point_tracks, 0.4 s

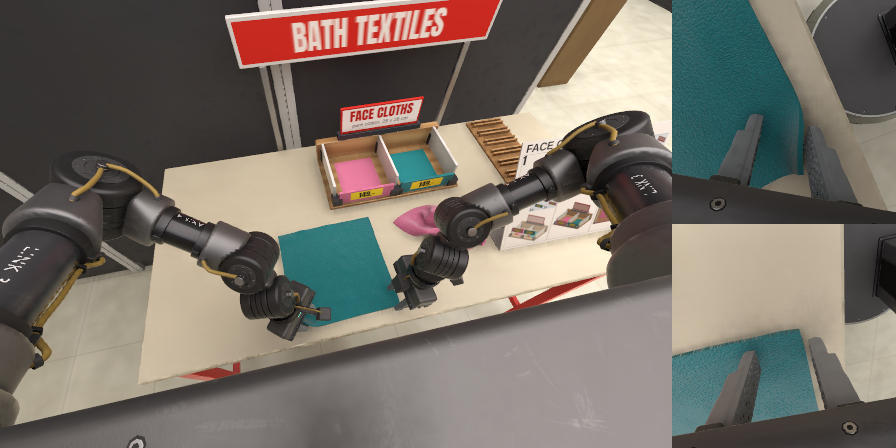R 150 181 704, -25 56 79, 23 83 -51, 42. L -69 226 677, 25 46 85, -43 84 -33, 36. Base. Head -12 58. Camera 720, 0 -53 -85
0: (418.4, 275.6, 0.610)
1: (391.0, 283.8, 0.720)
2: (399.5, 307.7, 0.688)
10: (286.5, 306.6, 0.575)
11: (301.0, 328.3, 0.668)
12: (311.8, 306.1, 0.687)
base: (0.000, 0.000, 0.000)
head: (-0.208, 1.014)

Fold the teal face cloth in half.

0: (424.1, 274.3, 0.577)
1: (393.7, 282.2, 0.688)
2: (406.9, 306.6, 0.660)
10: (282.6, 308.0, 0.541)
11: (294.7, 332.5, 0.634)
12: (309.1, 304.5, 0.656)
